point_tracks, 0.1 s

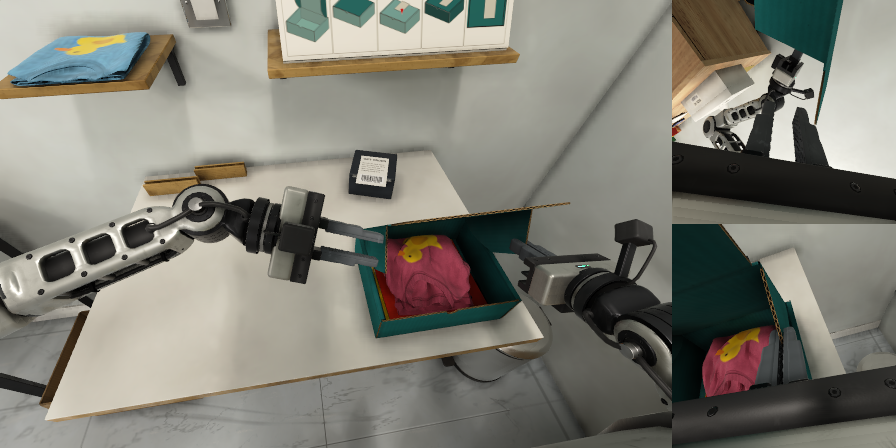R 308 38 478, -10 -37 92, 99 -5 9, 2. L 45 32 373, 97 21 11, 22 -97 -11, 21. Base. Head -8 50. Camera 1346, 0 -64 -77
0: (585.8, 287.4, 0.367)
1: (514.0, 246.1, 0.477)
2: (526.4, 245.4, 0.479)
10: (277.5, 228.6, 0.360)
11: (373.0, 232.4, 0.371)
12: (365.7, 262.6, 0.375)
base: (0.000, 0.000, 0.000)
head: (-0.139, 0.874)

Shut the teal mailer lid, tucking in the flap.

0: (585.6, 287.3, 0.367)
1: (513.5, 246.3, 0.477)
2: (526.7, 245.6, 0.479)
10: (277.2, 232.1, 0.365)
11: (372.4, 225.4, 0.369)
12: (368.9, 256.7, 0.372)
